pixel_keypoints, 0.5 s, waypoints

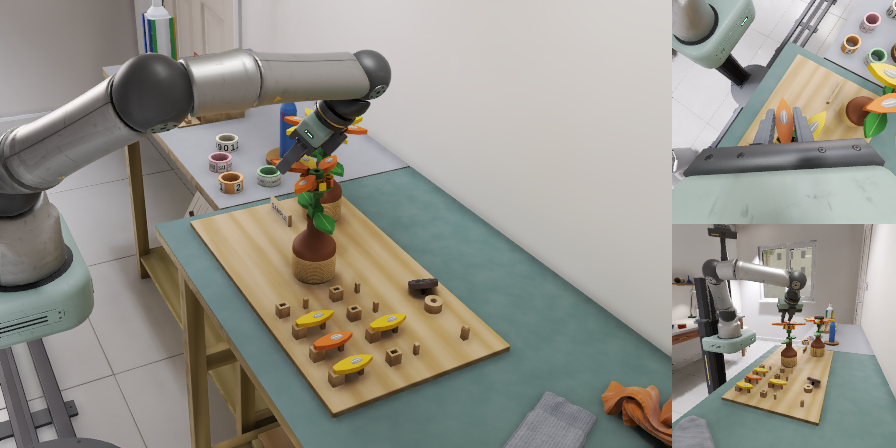R -83 -107 1306, -59 56 58, 40 -43 81, 24. Base. Camera 816, 5 -85 -52

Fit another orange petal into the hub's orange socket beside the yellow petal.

R491340500444416495459398505
